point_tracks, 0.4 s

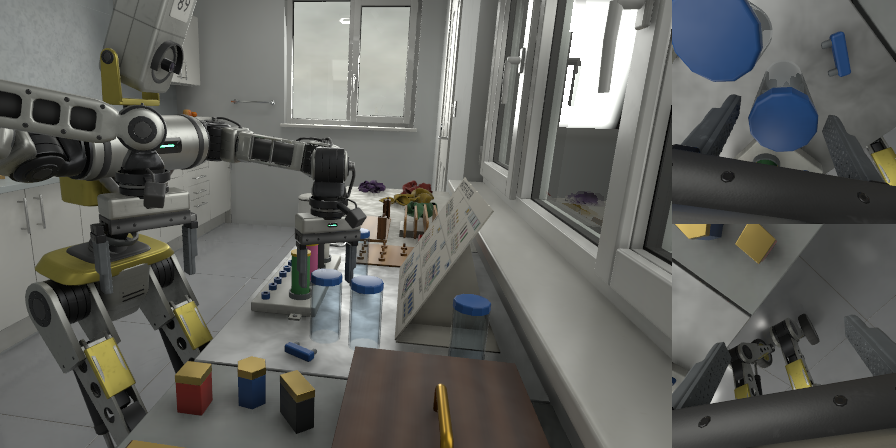R -270 73 664, -3 97 24, -72 14 -67, 110. L -18 100 846, -3 97 24, -93 5 -35, 80. Base. Camera 420, 3 -97 -24
0: (143.8, 192.1, 0.635)
1: (191.3, 264.1, 0.708)
2: (101.8, 283.8, 0.620)
10: (327.2, 213.8, 0.818)
11: (299.5, 279.4, 0.829)
12: (350.1, 274.2, 0.864)
base: (0.000, 0.000, 0.000)

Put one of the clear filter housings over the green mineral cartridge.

10: (327.2, 213.8, 0.818)
11: (307.8, 278.6, 0.834)
12: (342.4, 275.0, 0.858)
